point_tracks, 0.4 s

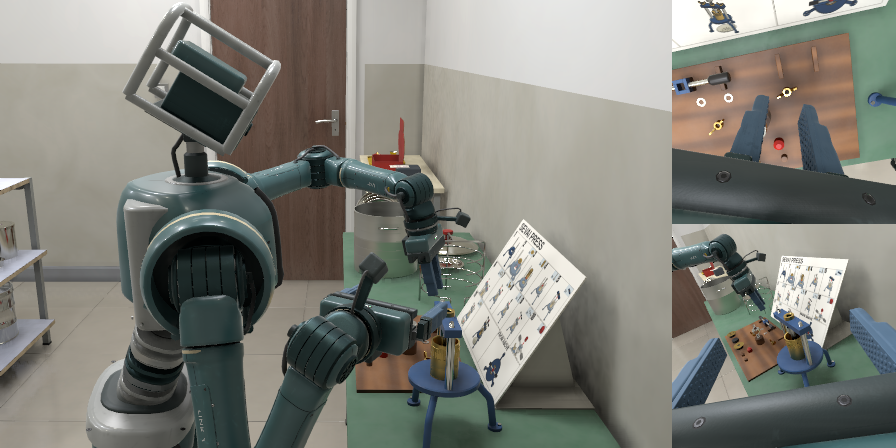R 83 105 899, 47 -16 87, 88 15 -45, 110. L 206 130 1392, 23 95 21, -41 29 -86, 28. Base. Camera 655, 0 -97 -26
0: (357.5, 327.1, 0.795)
1: (353.9, 291.4, 0.928)
2: (443.0, 311.3, 0.870)
10: (422.2, 231.0, 1.367)
11: (430.6, 289.9, 1.372)
12: (437.1, 281.3, 1.413)
base: (0.000, 0.000, 0.000)

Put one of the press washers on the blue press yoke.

0: (357.6, 327.2, 0.795)
1: (354.0, 291.5, 0.928)
2: (443.1, 311.4, 0.870)
10: (426.5, 256.4, 1.459)
11: (428.3, 311.9, 1.466)
12: (426.5, 303.9, 1.512)
